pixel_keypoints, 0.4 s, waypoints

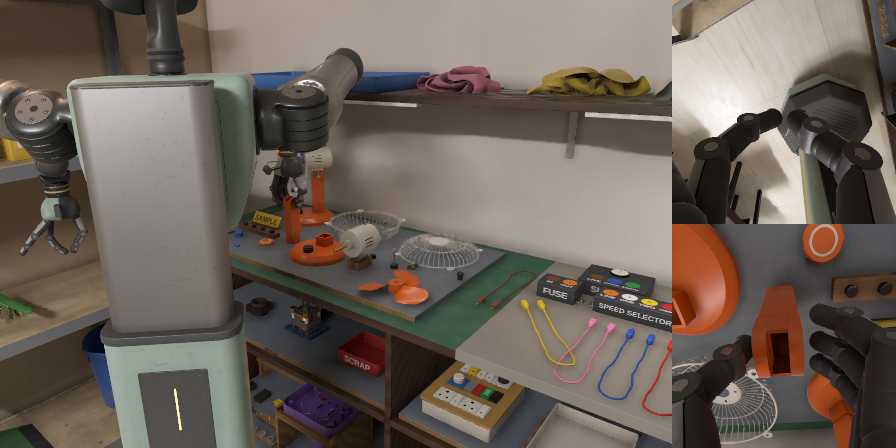R -142 -70 1619, 2 95 32, -76 -19 62, 42, tips 0 -31 145, 23 28 146, 0 28 146, -23 28 146. L -717 64 1386, 2 95 31, 94 -12 31, 3, tips 0 11 145, 23 -103 129, 0 -9 146, -23 -103 129. Base. Camera 1369, -2 -95 -31

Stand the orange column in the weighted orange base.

R452409500458467505450464495t500512498i500491499m500492499r500492500 L225470500236533499231535501t500500499i500500500m500500500r500500500 B500500500
